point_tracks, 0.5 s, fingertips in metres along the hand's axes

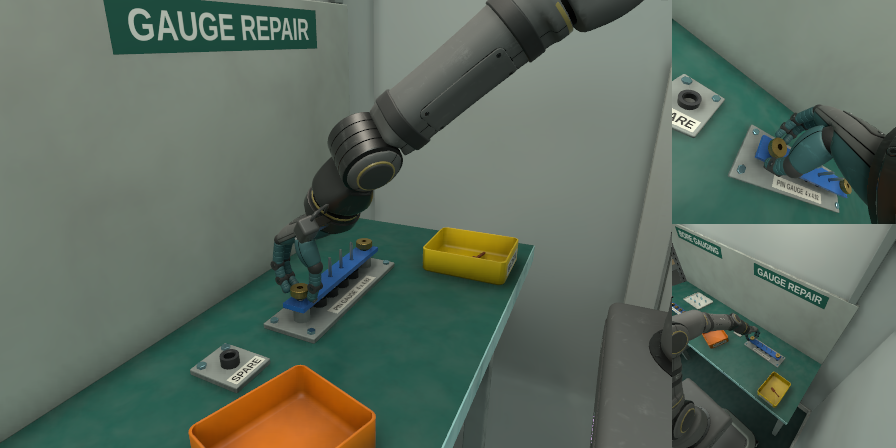R -46 83 612, 4 94 35, -69 -22 68, 30, tips 13 18 104, 20 60 105, 6 60 105. Base. Camera 1142, -3 -94 -35
0: (292.9, 198.4, 0.570)
1: (312.6, 293.3, 0.595)
2: (287.6, 281.0, 0.629)
3 thumb: (0.013, 0.018, 0.104)
4 index: (0.020, 0.060, 0.105)
5 middle: (0.006, 0.060, 0.105)
base: (0.000, 0.000, 0.000)

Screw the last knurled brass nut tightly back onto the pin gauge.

0: (292.4, 199.6, 0.571)
1: (318.5, 286.8, 0.614)
2: (279.9, 288.9, 0.613)
3 thumb: (0.013, 0.017, 0.105)
